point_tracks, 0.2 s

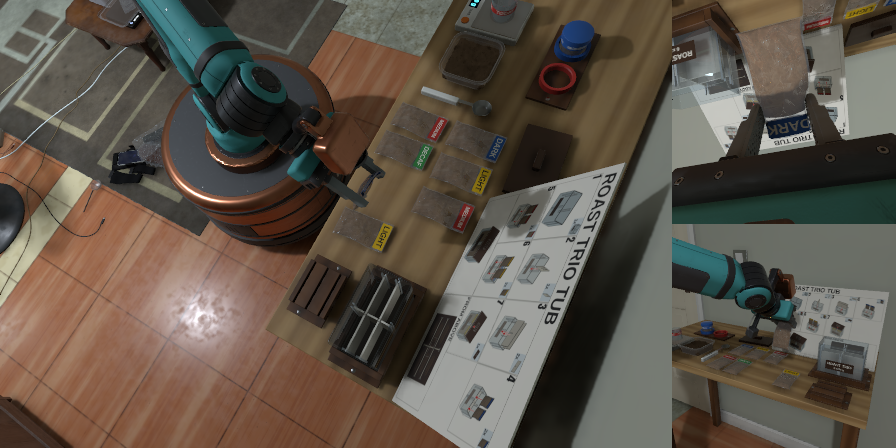R 52 -61 741, 79 54 29, 50 -84 21, 46. Camera 1640, -18 -35 -92
0: (307.4, 141.2, 0.706)
1: (357.1, 202.4, 0.734)
2: (377.1, 168.6, 0.748)

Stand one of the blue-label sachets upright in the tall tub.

0: (298.5, 178.6, 0.670)
1: (354.8, 240.8, 0.685)
2: (375.8, 203.9, 0.699)
